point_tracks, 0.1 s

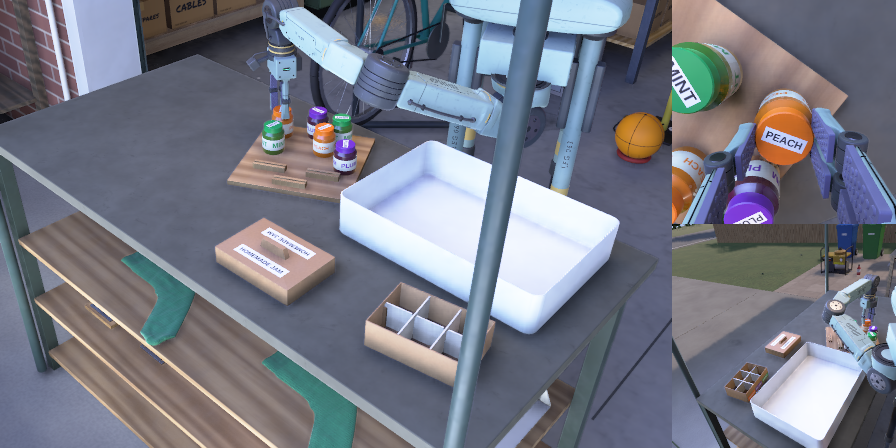R -135 -294 1899, -3 81 58, -33 -56 76, 44. Base. Camera 957, 3 -81 -58
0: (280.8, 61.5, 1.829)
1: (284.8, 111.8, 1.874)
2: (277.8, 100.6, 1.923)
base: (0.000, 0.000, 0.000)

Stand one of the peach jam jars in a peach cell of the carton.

0: (280.8, 53.9, 1.815)
1: (284.4, 104.1, 1.863)
2: (278.3, 94.3, 1.907)
